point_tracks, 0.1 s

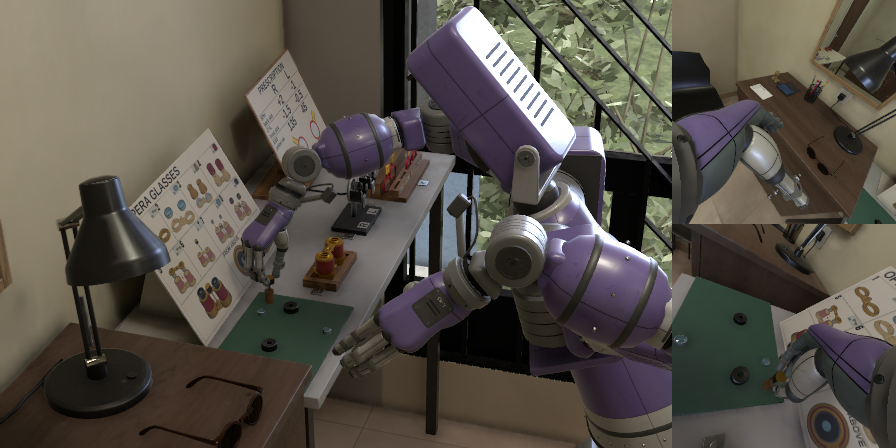R -128 98 2145, 3 88 48, -75 34 -58, 14, tips 15 31 124, 24 61 125, 7 59 126, -10 40 66. L 51 129 1411, -38 29 88, 72 -51 48, 96, tips 15 12 123, 21 -106 124, 4 -106 125, -13 -107 122. Base. Camera 1169, -2 -88 -48
0: (264.4, 218.9, 2.088)
1: (274.9, 270.8, 2.155)
2: (261.0, 277.3, 2.136)
3: (0.015, 0.031, 0.124)
4: (0.024, 0.061, 0.125)
5: (0.007, 0.059, 0.126)
6: (-0.010, 0.040, 0.066)
10: (417.5, 303.6, 1.306)
11: (407.0, 300.7, 1.439)
12: (342.7, 351.6, 1.384)
13: (0.015, 0.012, 0.123)
14: (0.021, -0.106, 0.124)
15: (0.004, -0.106, 0.125)
16: (-0.013, -0.107, 0.122)
base: (0.000, 0.000, 0.000)

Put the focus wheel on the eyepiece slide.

0: (264.5, 219.0, 2.088)
1: (274.7, 271.0, 2.155)
2: (261.4, 277.2, 2.136)
3: (0.015, 0.030, 0.124)
4: (0.024, 0.060, 0.125)
5: (0.007, 0.058, 0.125)
10: (417.6, 303.6, 1.306)
11: (407.1, 300.7, 1.439)
12: (342.7, 351.6, 1.384)
